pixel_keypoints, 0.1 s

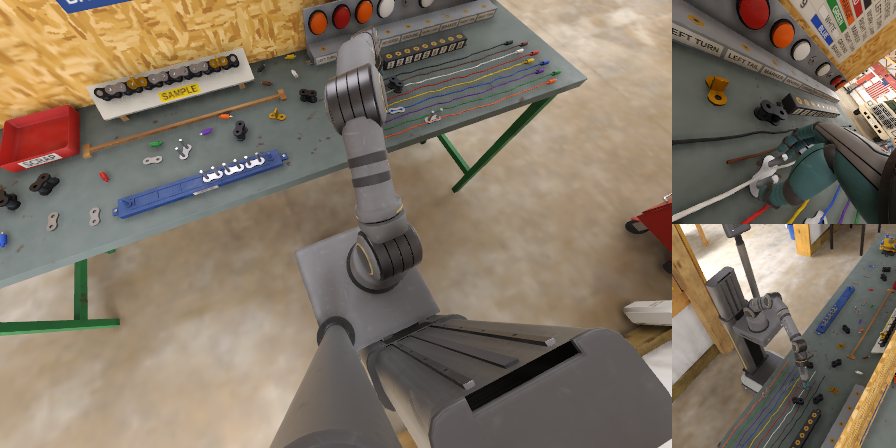R 118 -459 762, -1 36 93, 55 -78 30, 47, tips 13 9 105, 20 69 106, 5 69 105. Base. Camera 579, 0 -36 -93

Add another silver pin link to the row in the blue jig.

R540241500529306502537290498t500505500i500495500m500495500 B500500500
